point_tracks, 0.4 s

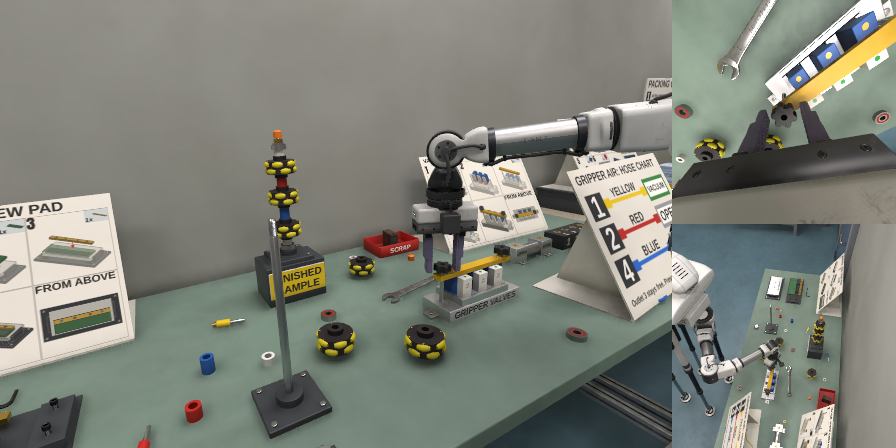R 208 80 713, 5 96 28, 100 -6 2, 44. Base. Camera 1238, -5 -96 -28
0: (443.4, 204.4, 0.679)
1: (425.3, 264.9, 0.712)
2: (457.6, 263.0, 0.713)
base: (0.000, 0.000, 0.000)

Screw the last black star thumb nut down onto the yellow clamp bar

0: (444.6, 190.7, 0.668)
1: (416.1, 252.6, 0.705)
2: (467.2, 249.7, 0.706)
